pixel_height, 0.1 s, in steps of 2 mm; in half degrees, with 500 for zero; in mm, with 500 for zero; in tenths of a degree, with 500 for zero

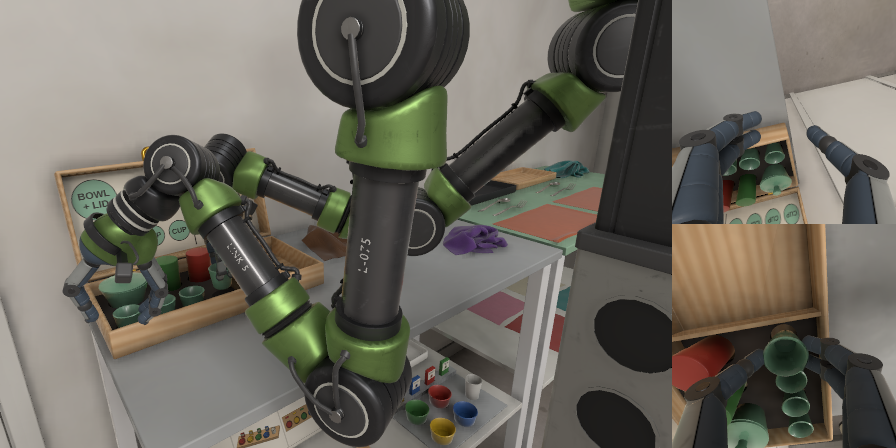R -239 356 784, 0 100 0, 55 0 -83, 38, tips 0 -27 145, 12 28 147, -12 28 146. L -313 308 532, -24 96 11, -90 -18 -39, 50, tips 0 34 145, 12 -32 147, -12 -33 147. Base. Camera 1290, 0 32 95, 100 1 0

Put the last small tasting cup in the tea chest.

R219268465499500501485t500508498i500493498m500494499 L118310491500500500500t500500500i500500500m500500500 B500500500
